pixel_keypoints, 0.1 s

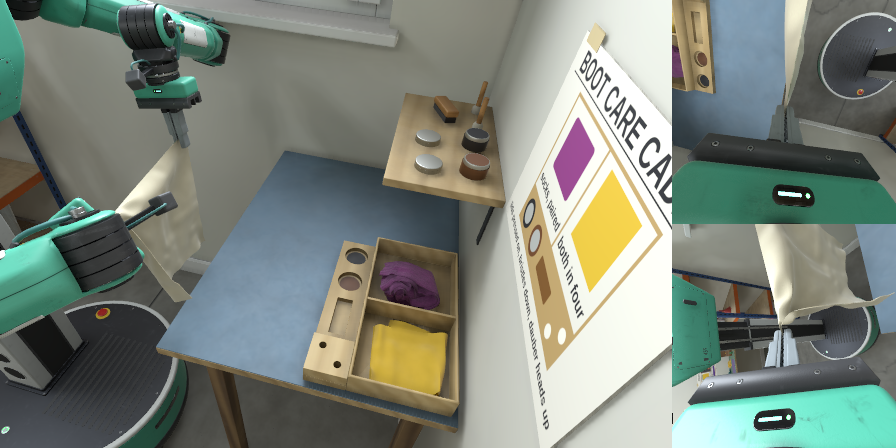R -366 11 610, -51 -9 86, 58 70 42, 2. L -313 -168 801, 8 83 55, -97 -7 24, 2. Base. Camera 731, 7 -74 -66

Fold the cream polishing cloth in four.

R263519486258499490268511487 L327278491342371491350370493 B500500500
